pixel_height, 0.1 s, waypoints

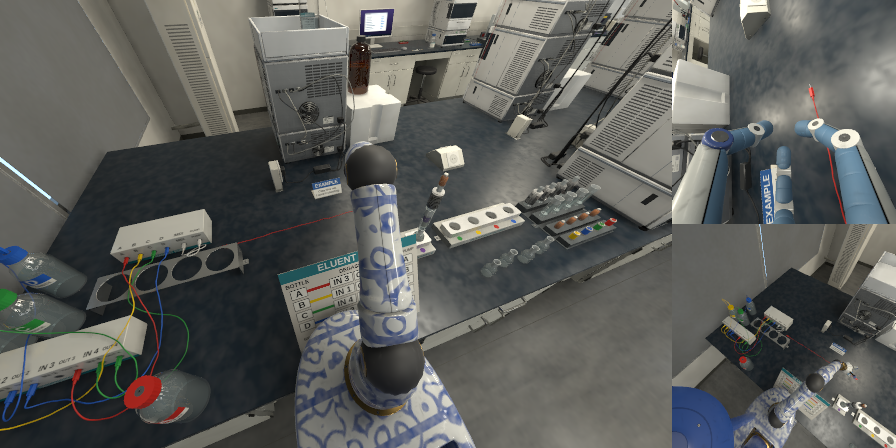R 165 598 777, 41 65 64, -34 76 -55, 30, tips 0 -23 146, 20 12 147, -20 11 146. Base. Camera 796, 0 75 66, 100 0 0

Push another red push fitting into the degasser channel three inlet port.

R381192109499496501501i501500500m500500500 B500500500
